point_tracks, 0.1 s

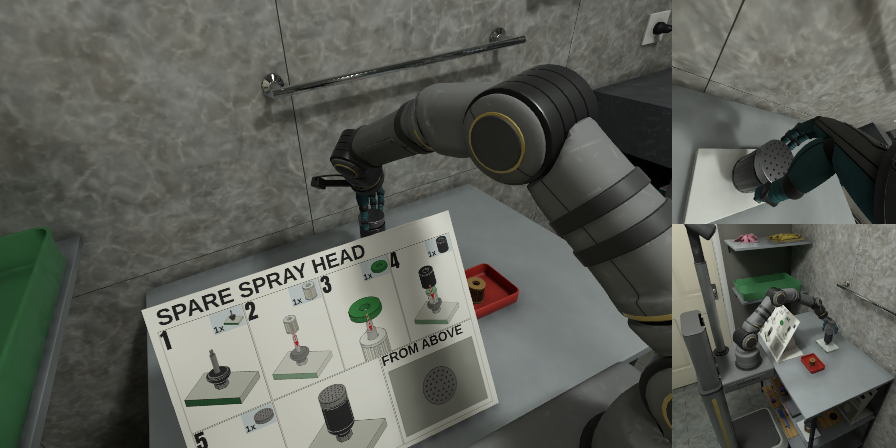R 74 -17 818, 11 83 55, 34 -55 77, 63, tips 13 1 105, 18 77 105, 3 77 106. Base. Camera 575, -10 -83 -55
0: (366.4, 162.5, 0.752)
1: (364.7, 226.0, 0.786)
2: (375.4, 204.8, 0.850)
3: (0.013, 0.001, 0.105)
4: (0.018, 0.077, 0.105)
5: (0.003, 0.077, 0.106)
base: (0.000, 0.000, 0.000)

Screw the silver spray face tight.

0: (367.0, 163.0, 0.751)
1: (376.3, 226.0, 0.782)
2: (365.3, 205.7, 0.852)
4: (0.018, 0.078, 0.105)
